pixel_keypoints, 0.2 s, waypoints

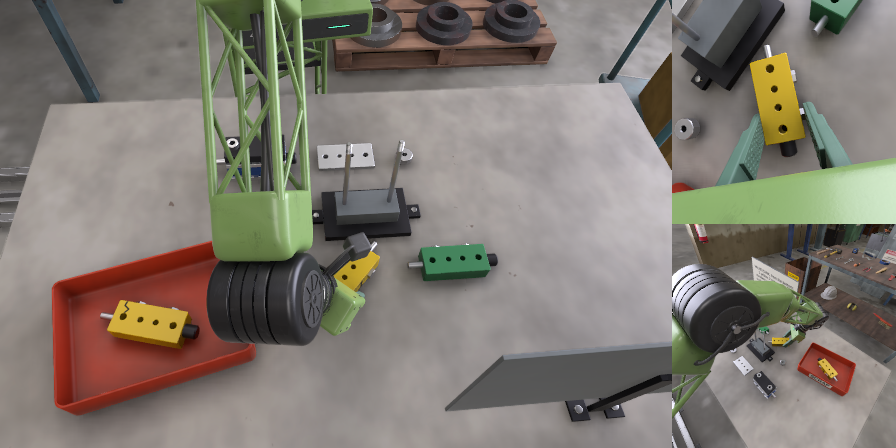R 8 92 684, 30 9 95, 80 52 -30, 48. Base. Camera 638, 3 -53 -85

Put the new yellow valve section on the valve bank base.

R476604479489580480521616484 B500500500
